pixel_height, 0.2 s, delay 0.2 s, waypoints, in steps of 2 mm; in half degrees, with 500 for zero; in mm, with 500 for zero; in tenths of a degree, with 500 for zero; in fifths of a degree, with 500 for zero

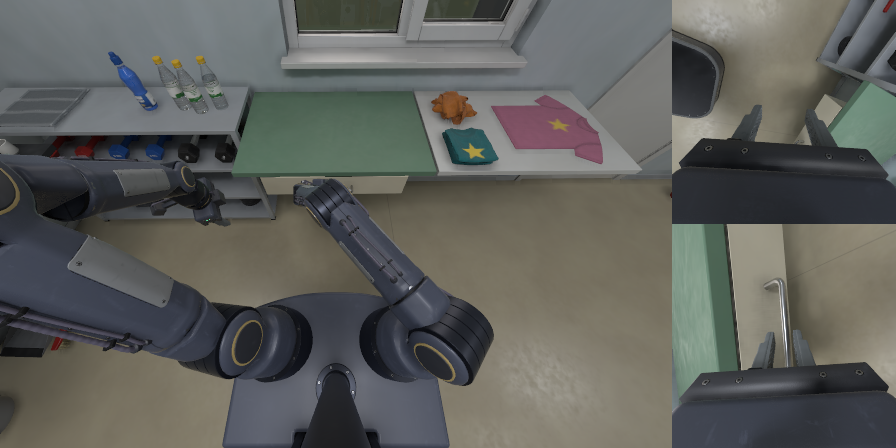R -21 786 608, 42 69 59, 1 64 -77, 25. L -339 569 363, 0 96 26, -34 -25 91, 60. Base. Head 0 60. Camera 1481, 0 87 50, 100 0 0

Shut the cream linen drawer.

R329192360499500500505 L222212456499501500500 B500500500 E500499
